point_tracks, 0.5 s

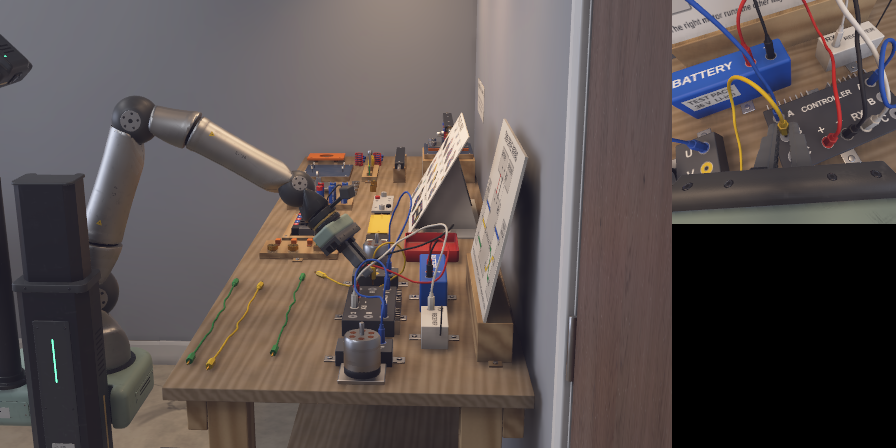R 66 93 1936, 66 74 -8, -39 25 -89, 11. Base. Camera 670, -2 -97 -26
0: (328.5, 224.6, 1.946)
1: (369.6, 265.7, 1.950)
2: (364.2, 270.1, 1.922)
base: (0.000, 0.000, 0.000)

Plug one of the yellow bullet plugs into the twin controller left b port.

0: (327.9, 229.4, 1.947)
1: (368.4, 271.0, 1.946)
2: (364.9, 273.9, 1.928)
